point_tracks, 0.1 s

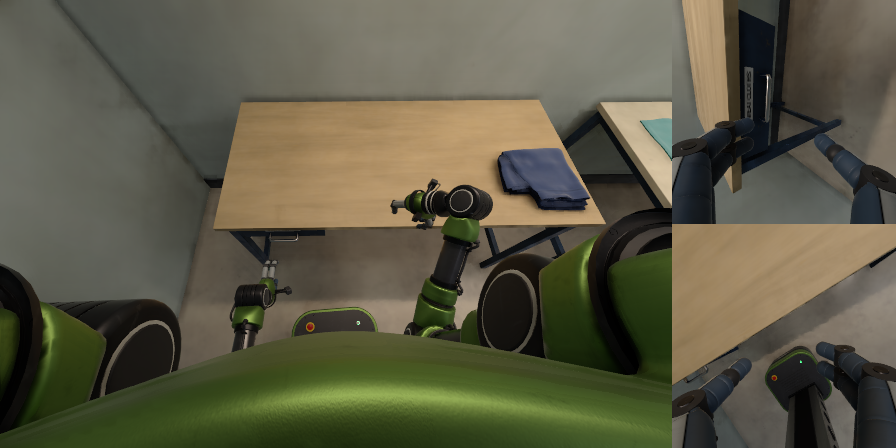R 227 -22 755, -1 24 97, 90 42 -9, 70, tips 0 -44 145, 12 42 146, -12 43 147. L -229 181 894, 0 -39 92, 1 92 39, 65, tips 0 42 145, 12 -40 146, -12 -40 147. Base. Camera 1706, 0 -42 -91
0: (421.1, 203.9, 0.638)
1: (394.0, 209.9, 0.759)
2: (420.6, 221.9, 0.751)
3: (0.000, -0.044, 0.145)
4: (0.012, 0.042, 0.146)
5: (-0.012, 0.043, 0.147)
10: (264.8, 292.8, 0.783)
11: (274.6, 281.1, 0.910)
12: (272.1, 261.7, 0.877)
13: (0.000, 0.042, 0.145)
14: (0.012, -0.040, 0.146)
15: (-0.012, -0.040, 0.147)
base: (0.000, 0.000, 0.000)

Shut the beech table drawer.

done
